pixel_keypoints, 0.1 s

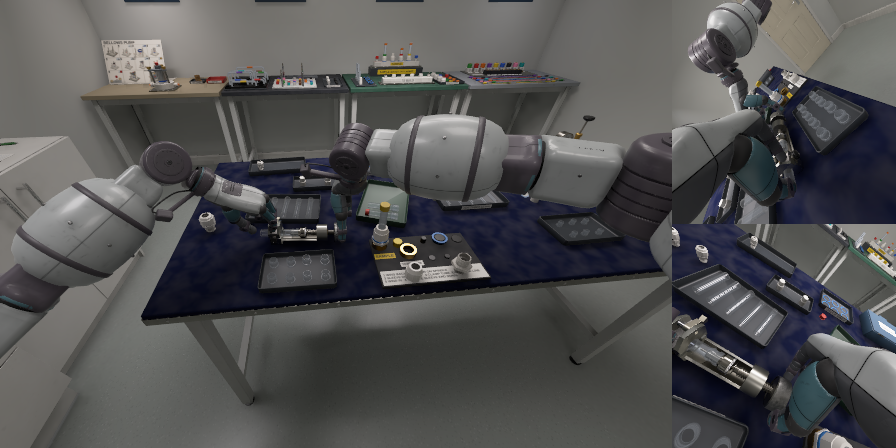R 18 12 714, 1 91 41, 1 -41 91, 35, tips 23 19 153, 22 94 154, 8 56 78. L -195 9 679, 12 55 83, -99 12 6, 17, tips 21 -32 153, 23 -84 155, 9 -55 93. Base. Head -1 40. Camera 505, 0 -77 -64

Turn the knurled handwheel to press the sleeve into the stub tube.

R505454457506517516504499494t500503500i500499500m500500500 L409471527420513521431512523t500501500i502507499m500500500 B500500500 E499500
